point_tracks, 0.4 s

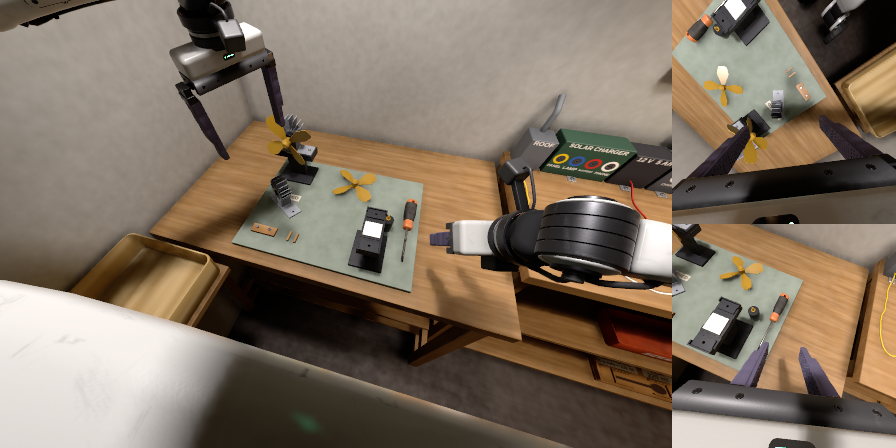R 233 32 480, 1 8 100, 100 2 -1, 56. L -171 -182 485, 1 51 86, -71 61 -35, 128. Base. Head 15 53. Camera 551, 0 -60 -80
0: (488.0, 237.9, 0.360)
1: (431.4, 238.5, 0.480)
2: (469.4, 239.1, 0.479)
10: (227.8, 71.7, 0.382)
11: (219.6, 152.2, 0.459)
12: (280.0, 117.3, 0.511)
base: (0.000, 0.000, 0.000)
head: (0.263, 0.927)

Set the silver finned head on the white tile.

0: (488.1, 237.9, 0.360)
1: (431.5, 238.5, 0.480)
2: (469.5, 239.1, 0.479)
10: (245.2, 85.4, 0.403)
11: (225.9, 155.7, 0.479)
12: (288.6, 129.6, 0.533)
